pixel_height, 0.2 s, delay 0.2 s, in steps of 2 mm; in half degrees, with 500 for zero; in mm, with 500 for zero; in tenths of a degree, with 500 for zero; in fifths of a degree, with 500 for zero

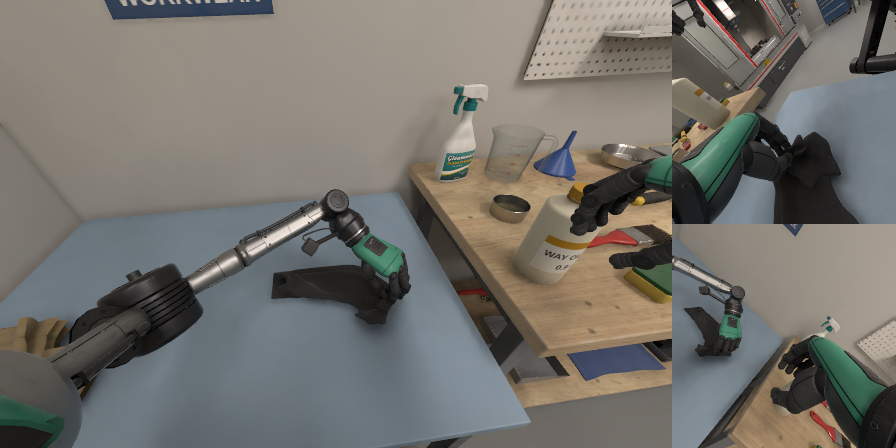R 294 204 209, -9 97 24, -34 -26 90, 30, tips 15 24 124, 21 69 125, 4 69 125, -13 70 122, -28 72 109. L 94 464 322, 19 97 -15, -79 25 57, 1, tips 15 -42 122, 20 -58 125, 3 -58 124, -13 -53 122, -28 -55 109. Base. Head 14 33. Camera 1316, -2 63 77, 100 3 0

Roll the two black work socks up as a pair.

R603240556500500500501t500500500i500500500m500500500r500500500l500501500 L387290433492500487499t501487495i500510496m501504498r500500500l500499500
